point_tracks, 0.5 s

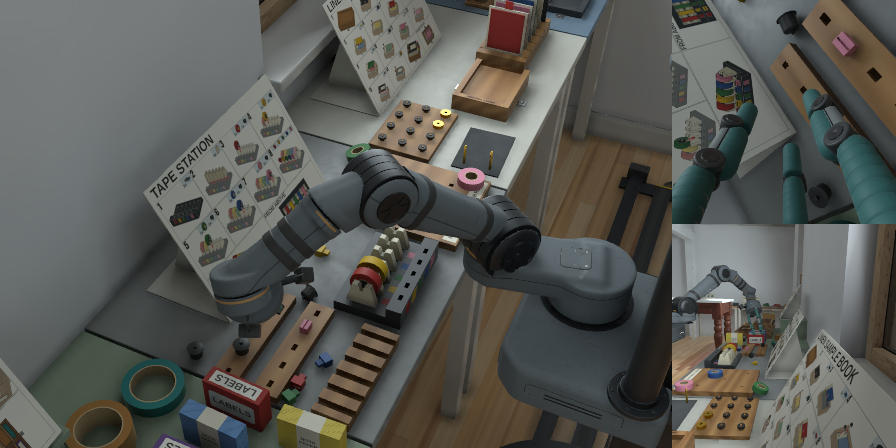R -131 128 1518, 1 14 99, 86 50 -8, 48. Base. Camera 1232, -1 -74 -67
0: (252.4, 292.6, 1.399)
1: (242.5, 286.8, 1.520)
2: (276.3, 306.7, 1.515)
base: (0.000, 0.000, 0.000)

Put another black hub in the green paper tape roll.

0: (233.6, 331.5, 1.410)
1: (221.0, 317.7, 1.529)
2: (255.9, 335.3, 1.530)
